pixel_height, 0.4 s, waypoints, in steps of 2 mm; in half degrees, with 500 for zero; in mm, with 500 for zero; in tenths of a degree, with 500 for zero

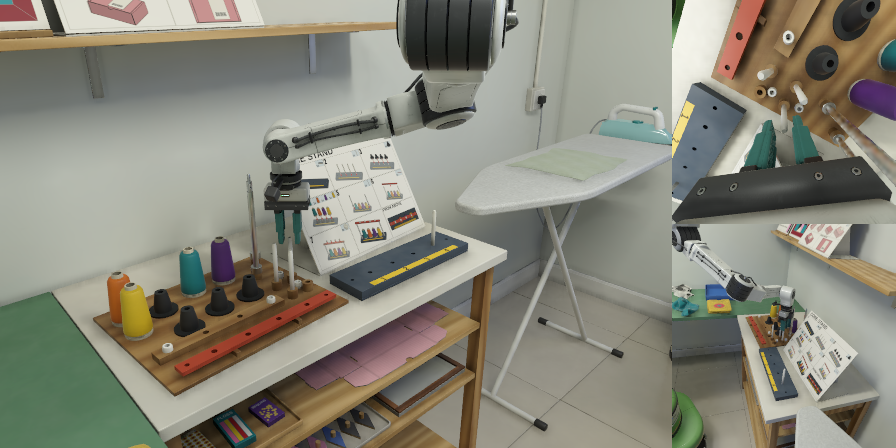R -114 474 1098, 0 100 0, -100 0 6, 26. Base. Camera 1396, -1 38 93, 100 2 0

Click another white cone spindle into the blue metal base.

R289250444500500500500 B500500500
